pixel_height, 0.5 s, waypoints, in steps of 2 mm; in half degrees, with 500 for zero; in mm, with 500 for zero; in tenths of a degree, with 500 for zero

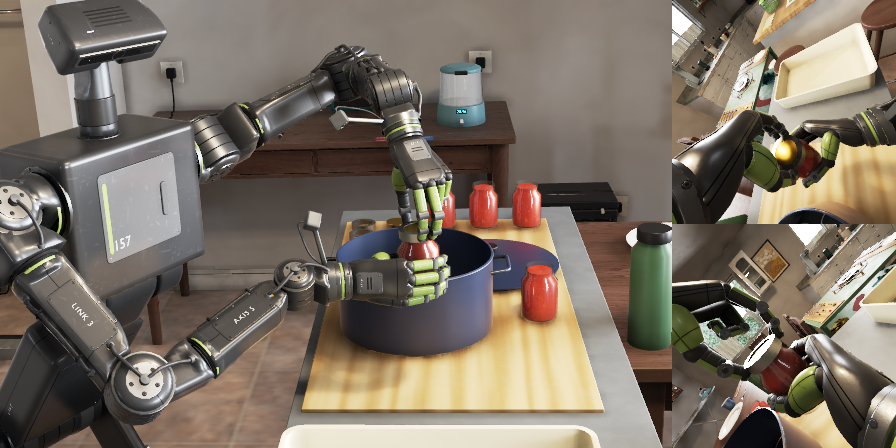R 115 609 1562, 70 7 71, 71 -5 -70, 49, tips 15 13 124, 20 77 125, 4 77 125, -13 80 121, -27 85 110. L 99 548 1549, 0 100 2, -41 -1 91, 51, tips 13 -15 124, 23 -81 125, 6 -81 125, -10 -43 56, -22 -42 51. Base. Camera 1634, -2 33 94, 100 5 0

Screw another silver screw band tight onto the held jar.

R426258513500500501486t503533493i501482497m500489497r501494500l500501500 L415226542500608501485t503474494i500513499m501513497r500500500l500500500 B500500500
